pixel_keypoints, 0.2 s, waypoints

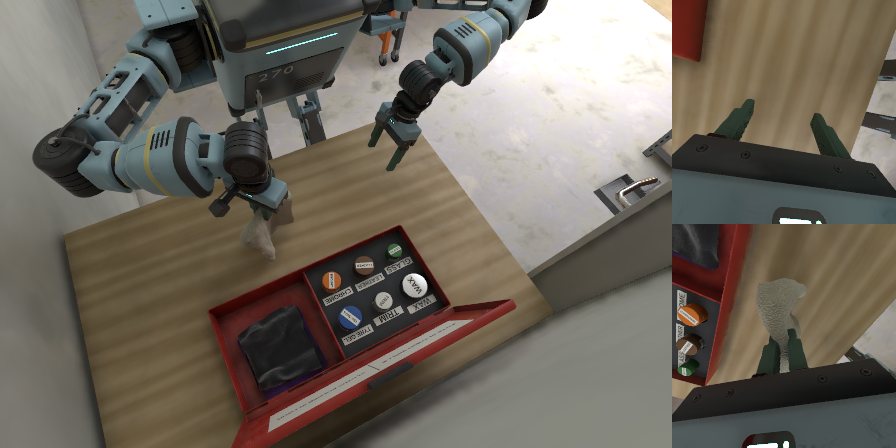R -155 -25 790, -4 45 89, -90 -40 16, 12. L 118 -179 959, -31 61 73, -47 -76 44, 80. Base. Camera 1690, 5 -45 -89

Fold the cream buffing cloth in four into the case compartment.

R412445489426494491416486491 B500500500
